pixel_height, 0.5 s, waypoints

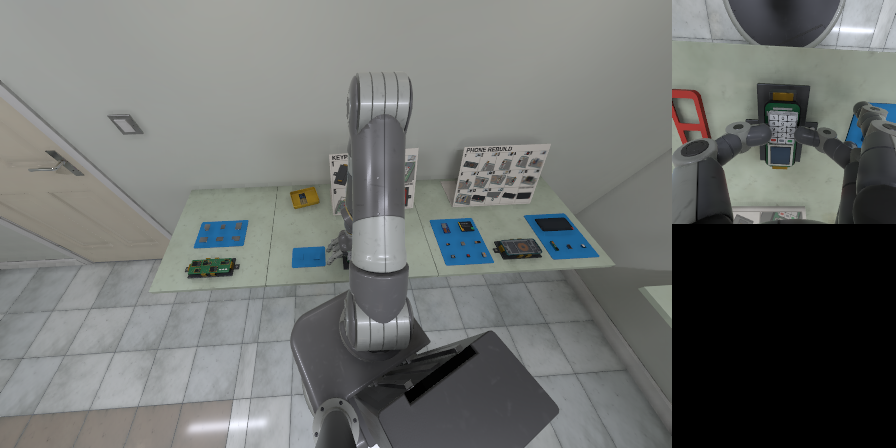R 65 869 449, 1 100 0, -100 1 -6, 26, tips 0 -27 158, 30 96 176, 0 22 160, -30 95 176. Base. Head -28 55. Camera 917, 0 82 57, 100 0 0

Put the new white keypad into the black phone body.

R350253046500500501485t500506498i500500500m500491496r500500500 B500500499
